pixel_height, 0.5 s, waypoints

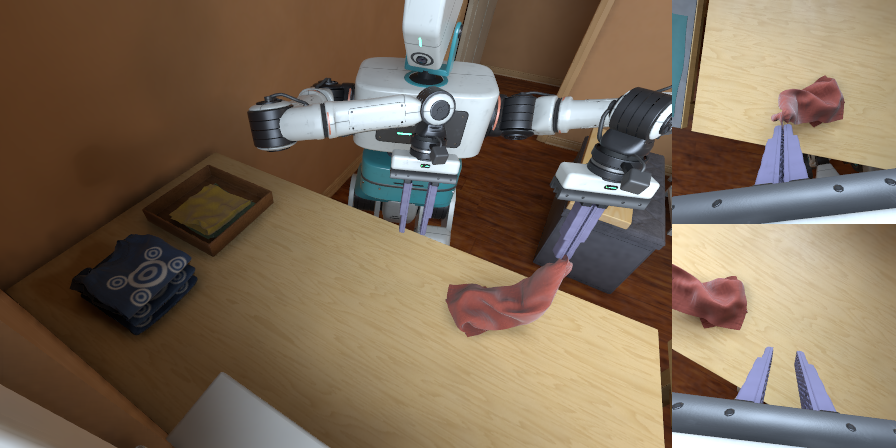R 170 546 533, -4 97 -25, -99 0 16, 34. L 425 492 419, -3 99 -13, -98 -1 20, 2. Base. Camera 690, 0 71 70, 100 0 0

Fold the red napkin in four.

R428235126508513498500 L581269167502493499502 B500500500
